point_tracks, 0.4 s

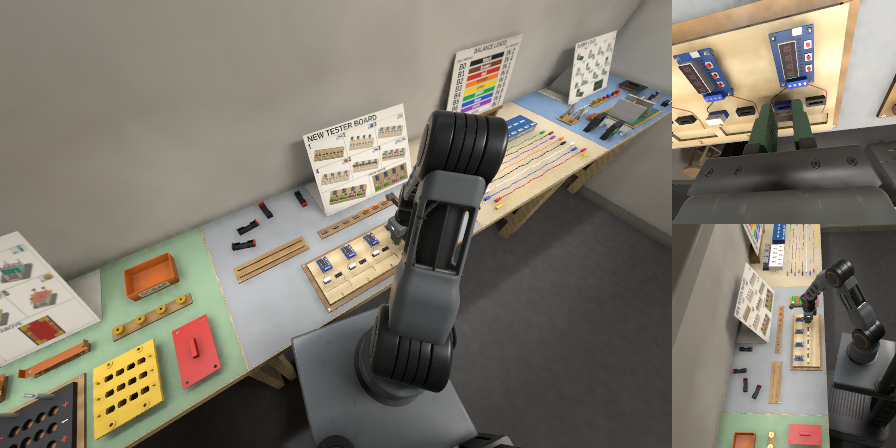R 210 44 835, 0 60 80, 86 -41 31, 21. Base. Head -19 53. Camera 746, 0 -61 -80
0: (406.7, 213.3, 0.739)
1: (393.4, 238.8, 0.828)
2: (403.0, 233.5, 0.841)
base: (0.000, 0.000, 0.000)
head: (-0.329, 0.921)

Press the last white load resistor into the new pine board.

0: (406.2, 214.5, 0.743)
1: (395.6, 238.4, 0.836)
2: (400.2, 235.8, 0.842)
